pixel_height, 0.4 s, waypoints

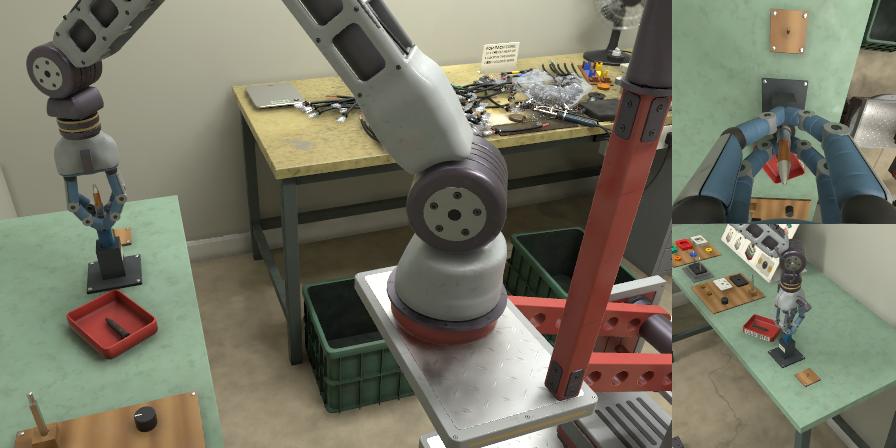R -388 493 830, 0 100 0, 92 0 39, 0, tips 19 -3 146, 18 5 145, -18 4 146, -18 -3 145. Camera 613, 0 52 85, 100 0 0

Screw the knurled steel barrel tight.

R101215120500549500534t499477501i500521502m500520501r500477502
